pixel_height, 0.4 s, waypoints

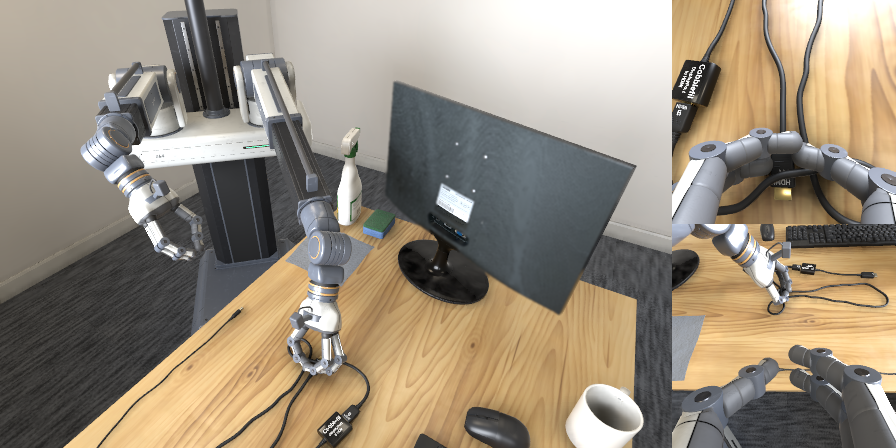R -292 484 584, 60 71 -35, -50 0 -86, 9, tips 0 -13 146, 12 12 147, -12 12 147. L -56 670 430, -16 84 -53, -80 20 56, 3, tips 0 15 129, 12 5 127, -12 -16 131. Camera 680, -1 59 81, 100 1 0

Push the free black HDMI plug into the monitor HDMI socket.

R192248195500500500501t500500500i500501500m500501500 L308375013494500501497t500491495i500502499m500509496
